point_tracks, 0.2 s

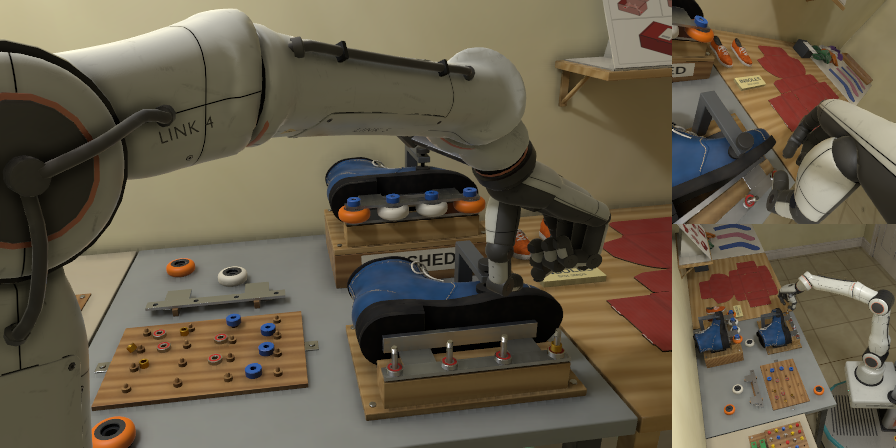R 246 81 716, 6 92 38, 85 -25 47, 10, tips 25 44 155, 25 89 156, 9 62 105, -14 57 94, -30 55 85. Base. Camera 516, -5 -92 -38
0: (534.4, 198.0, 0.670)
1: (519.0, 289.8, 0.709)
2: (535.3, 282.7, 0.723)
3: (0.025, 0.044, 0.155)
4: (0.025, 0.089, 0.156)
5: (0.009, 0.062, 0.105)
6: (-0.014, 0.057, 0.094)
7: (-0.030, 0.055, 0.085)
base: (0.000, 0.000, 0.000)

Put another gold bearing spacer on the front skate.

0: (492.4, 183.2, 0.678)
1: (478.2, 274.3, 0.718)
2: (496.1, 268.5, 0.730)
5: (0.008, 0.062, 0.105)
